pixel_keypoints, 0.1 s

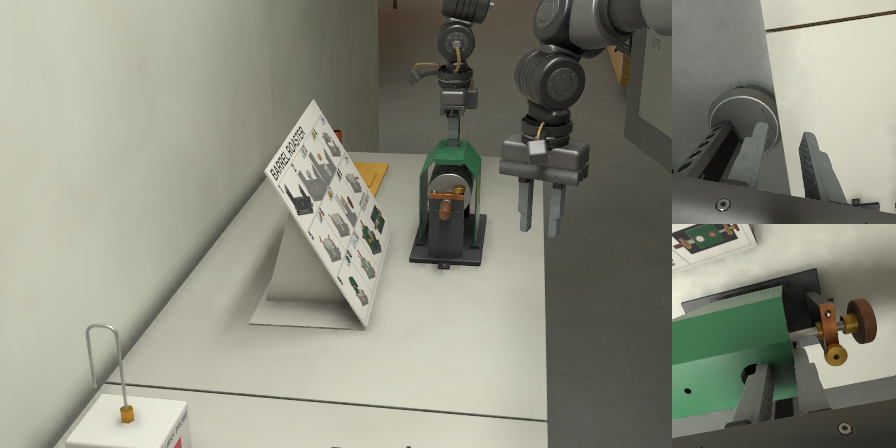R 235 -160 1877, 3 93 37, 20 -37 91, 20. L 286 1 1316, 2 93 38, -85 -18 50, 31. Base. Camera 754, -3 -93 -38

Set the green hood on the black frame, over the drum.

R617294500615387498616377502 L706377500 B500500500
